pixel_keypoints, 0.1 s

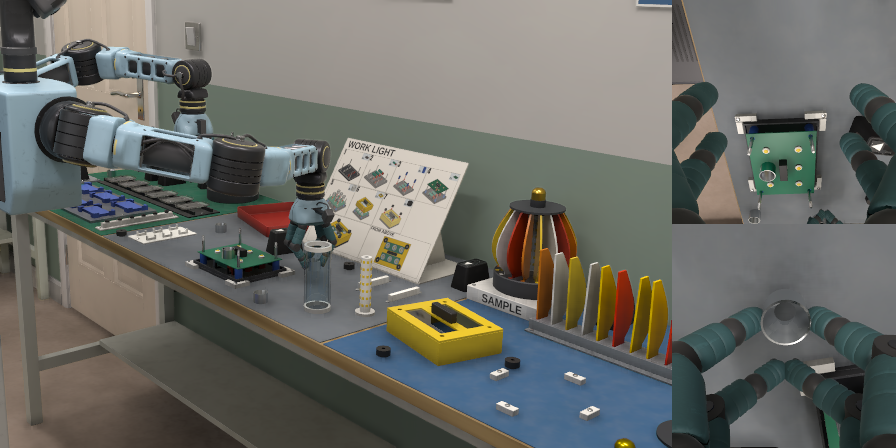R -55 73 1857, -2 96 26, -87 11 -47, 22, tips 19 -18 131, 19 20 131, -19 6 127, -19 -6 127. L -328 -124 2031, -2 97 26, 80 -14 59, 80, tips 19 48 131, 19 -48 131, -19 -48 131, -19 48 131. Base. Camera 604, 2 -97 -26

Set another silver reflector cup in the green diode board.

R464425503470507499457508506t500513496i500476491m500493496r500508496 L357342500378415501338422499t500500500i500500500m500500500r500500500 B500500500
